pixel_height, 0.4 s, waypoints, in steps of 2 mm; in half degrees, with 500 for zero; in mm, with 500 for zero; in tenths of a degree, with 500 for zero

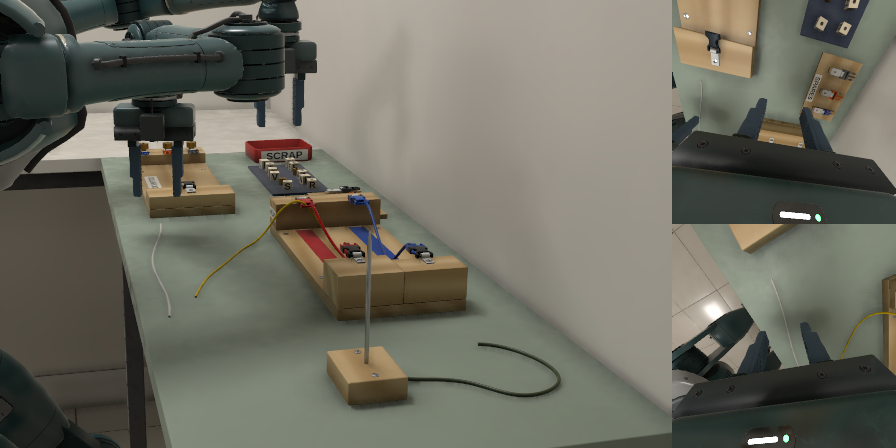R -254 347 1419, 0 100 0, 100 0 6, 45. L -86 269 1577, 0 100 0, 96 0 27, 47. Base. Camera 1222, 0 27 96, 100 -2 0

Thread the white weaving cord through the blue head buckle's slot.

R156234406501500500473 B500500500
